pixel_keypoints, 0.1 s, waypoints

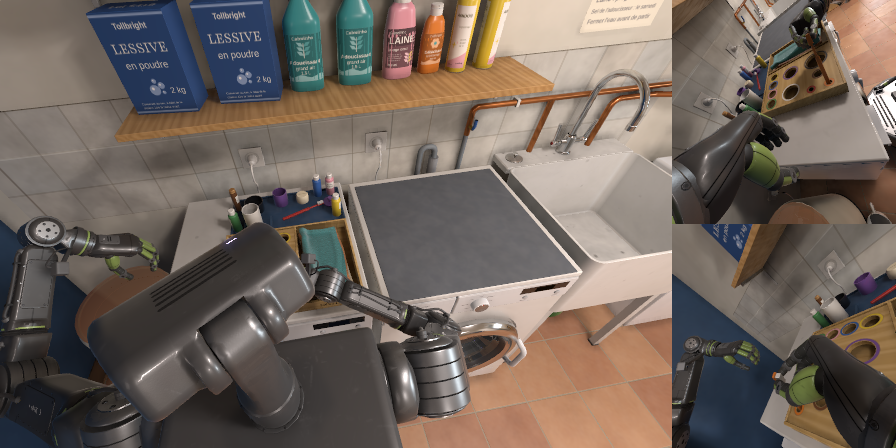R -233 125 790, -95 30 -10, -28 -68 67, 0, tips 15 36 124, 16 57 125, 7 44 67, -10 42 59, -22 40 53. L -515 123 827, 5 70 71, -85 40 -34, 42, tips 15 -19 125, 21 -75 125, 4 -76 126, -13 -76 122, -27 -77 110. Base. Camera 788, -5 -70 -72

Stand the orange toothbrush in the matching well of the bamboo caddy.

R450547490405576495405567495t500503499i501497499m500500500r500500500l500500500 L281523499291577497318559501t500500500i500501500m500501500r500500500l500500500 B500500500
